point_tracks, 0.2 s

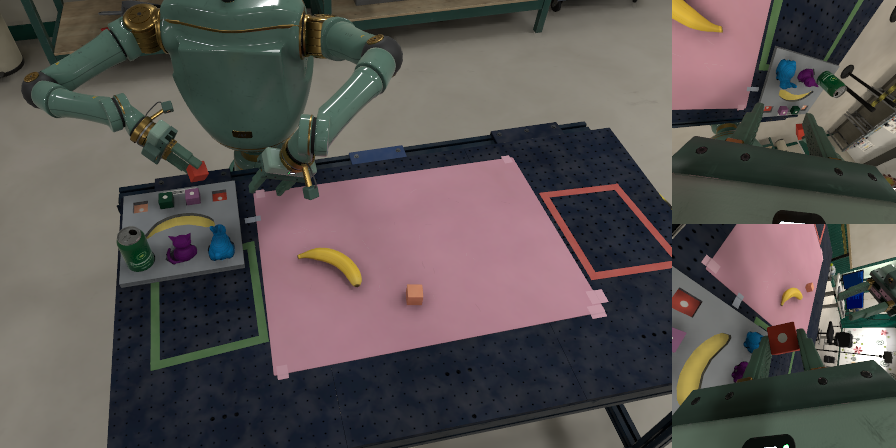R -339 -135 1372, 79 58 19, 46 -35 -82, 35. L -151 -78 1259, -52 44 73, -83 -6 -56, 55. Base. Camera 1170, -1 -64 -77
0: (149.5, 135.2, 1.349)
1: (189.5, 171.0, 1.395)
2: (195.4, 161.1, 1.349)
10: (291.8, 158.5, 1.172)
11: (250.3, 185.5, 1.238)
12: (281.2, 188.9, 1.280)
base: (0.000, 0.000, 0.000)

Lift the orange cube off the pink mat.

0: (152.3, 136.4, 1.358)
1: (191.7, 170.9, 1.409)
2: (196.3, 165.9, 1.370)
10: (310.2, 162.8, 1.179)
11: (271.8, 195.9, 1.245)
12: (303.3, 199.6, 1.281)
